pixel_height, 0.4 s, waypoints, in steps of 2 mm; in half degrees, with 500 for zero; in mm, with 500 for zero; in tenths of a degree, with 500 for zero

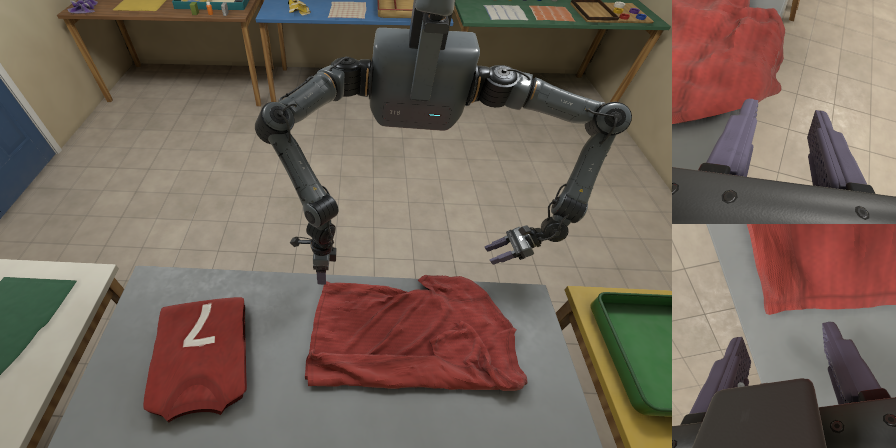R -50 1065 687, -1 100 -7, -6 -7 -100, 65. L 537 1061 756, -80 60 -5, -6 0 100, 45. Base. Camera 1937, 0 76 65, 100 0 0

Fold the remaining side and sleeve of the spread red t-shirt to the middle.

R322271435 L476266383498469527500 B500500500
